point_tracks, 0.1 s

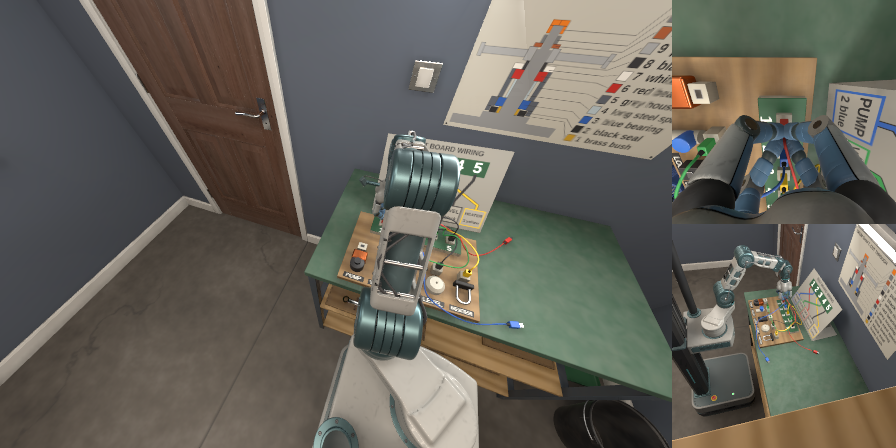R 178 -31 806, 0 61 80, 90 -35 27, 2, tips 0 -10 155, 10 0 155, 0 11 155, -11 0 155. Base. Head 20 52. Camera 705, 0 -61 -79
0: (391.3, 190.2, 0.711)
1: (382.0, 215.3, 0.804)
2: (387.1, 213.3, 0.809)
3: (0.000, -0.010, 0.155)
4: (0.010, 0.000, 0.155)
5: (0.000, 0.011, 0.155)
6: (-0.011, 0.000, 0.155)
base: (0.000, 0.000, 0.000)
head: (0.341, 0.909)

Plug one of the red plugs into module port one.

0: (391.7, 189.5, 0.709)
1: (378.3, 216.4, 0.797)
2: (391.4, 211.2, 0.812)
3: (0.000, -0.029, 0.157)
4: (0.033, 0.000, 0.157)
5: (0.000, 0.034, 0.157)
6: (-0.034, 0.000, 0.158)
